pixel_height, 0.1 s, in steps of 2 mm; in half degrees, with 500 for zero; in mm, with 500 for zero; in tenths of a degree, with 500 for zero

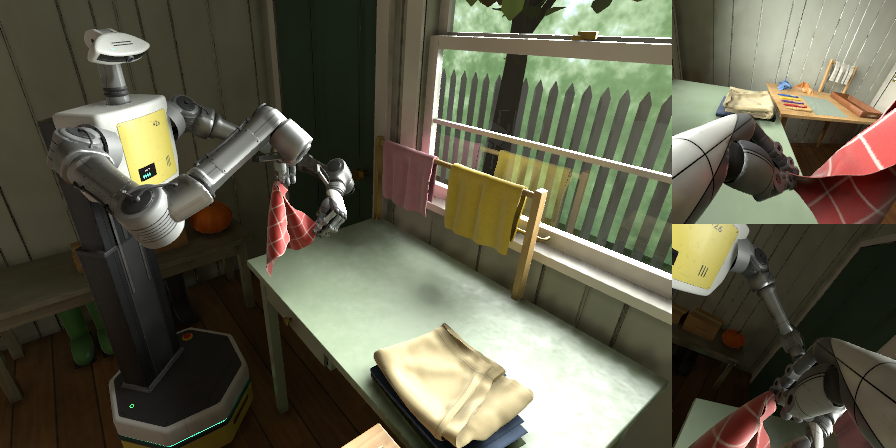R -159 421 1074, -7 95 32, -21 -32 92, 0, tips 20 57 131, 29 60 137, 5 41 130, -11 46 128. L -73 604 1112, -61 66 -44, -59 0 81, 0, tips 18 -45 135, 27 -54 136, 6 -52 136, -11 -51 132. Base. Camera 1598, -1 46 89, 100 2 0

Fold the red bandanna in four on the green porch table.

R281181587502512501500t504528482i488469485m500498499r500500500 L318227500503500496500t505458476i491525487m499513493 B500500500
